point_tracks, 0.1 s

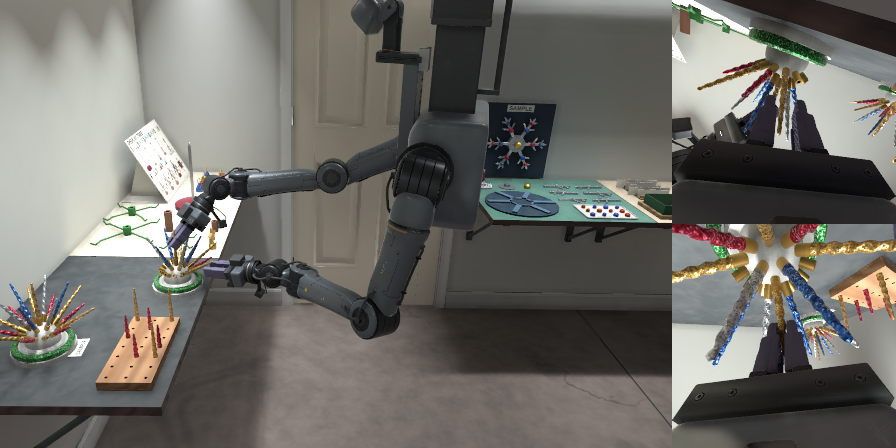R -477 58 1607, -57 80 -17, 65 32 -69, 10. L -362 130 1589, -94 -3 35, -32 49 -81, 23. Base. Camera 1594, 3 -92 -39
0: (197.6, 209.9, 1.627)
1: (170.4, 240.9, 1.617)
2: (174.9, 244.3, 1.597)
10: (246.7, 270.3, 1.547)
11: (206.5, 271.8, 1.571)
12: (214.0, 263.6, 1.606)
base: (0.000, 0.000, 0.000)

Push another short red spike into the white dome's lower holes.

0: (198.1, 211.0, 1.627)
1: (171.8, 242.8, 1.613)
2: (174.8, 245.0, 1.599)
10: (254.1, 272.2, 1.507)
11: (214.3, 274.4, 1.540)
12: (222.4, 266.3, 1.574)
